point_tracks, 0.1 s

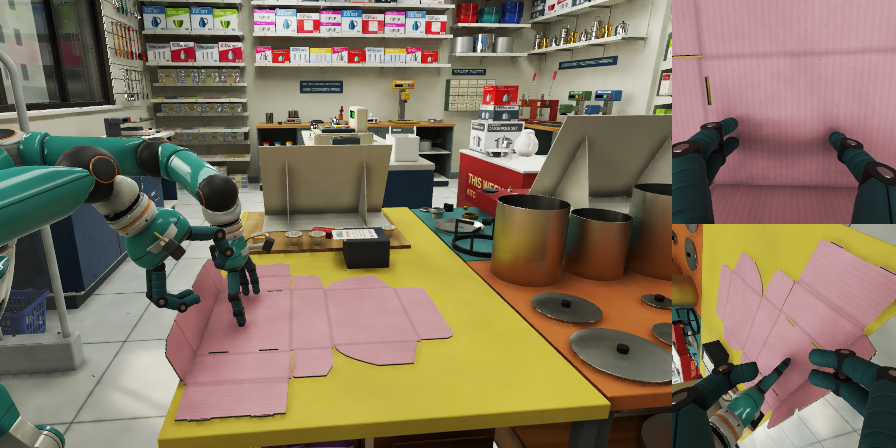R -197 92 680, 46 66 60, -59 73 -34, 48, tips 0 -33 129, 12 32 131, -12 32 131. L -184 159 895, 15 93 34, 2 35 -94, 100, tips 0 59 146, 12 -58 147, -12 -58 147. Base. Camera 1254, 0 -96 -29
0: (153.3, 232.9, 0.609)
1: (223.0, 265.8, 0.692)
2: (192.9, 299.7, 0.669)
3: (0.000, -0.033, 0.129)
4: (0.012, 0.032, 0.131)
5: (-0.012, 0.032, 0.131)
10: (231.2, 247.8, 0.854)
11: (239.5, 317.0, 0.839)
12: (249.7, 286.8, 0.952)
13: (0.000, 0.059, 0.146)
14: (0.012, -0.058, 0.147)
15: (-0.012, -0.058, 0.147)
base: (0.000, 0.000, 0.000)

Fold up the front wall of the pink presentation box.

0: (172.7, 250.6, 0.584)
1: (234.7, 274.5, 0.684)
2: (212.0, 313.2, 0.654)
4: (0.012, 0.031, 0.131)
5: (-0.012, 0.031, 0.131)
10: (217.1, 250.0, 0.843)
11: (222.7, 320.6, 0.827)
12: (237.0, 289.6, 0.940)
14: (0.012, -0.059, 0.147)
15: (-0.012, -0.059, 0.147)
